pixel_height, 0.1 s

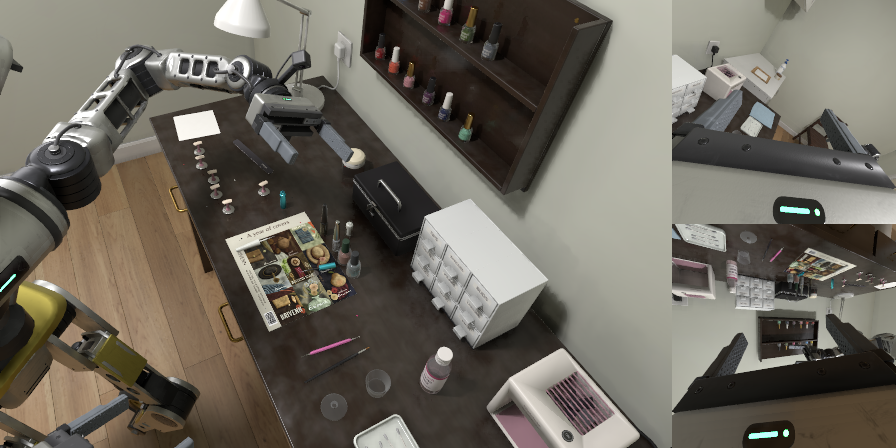R -200 609 188, 54 43 72, -84 22 50, 110. L -3 467 546, 59 10 -80, -70 -43 -57, 110. Camera 889, 4 75 66, 100 -5 0

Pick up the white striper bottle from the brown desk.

R148426280 L324180354522498520500
